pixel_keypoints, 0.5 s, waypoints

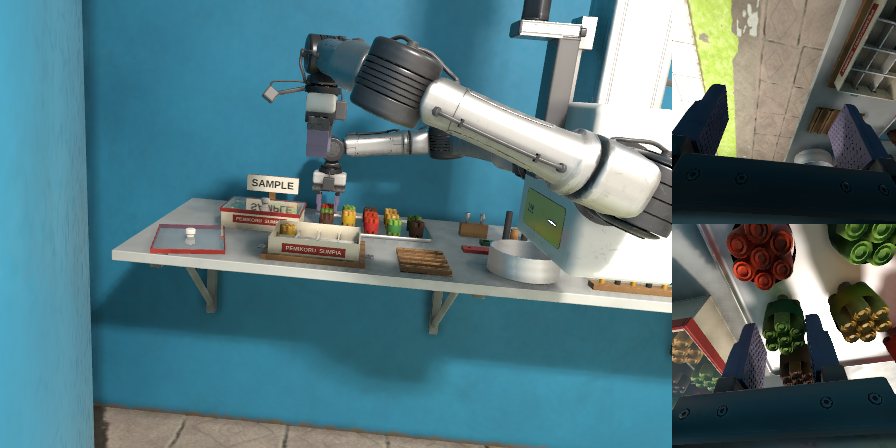R -25 -52 1628, -8 97 25, 100 9 -3, 39. L -33 -148 1067, -8 97 24, 4 -24 97, 94. Base. Camera 407, 8 -97 -24

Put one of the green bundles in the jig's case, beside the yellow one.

R495397493483456493499459493 L487291500 B500500500
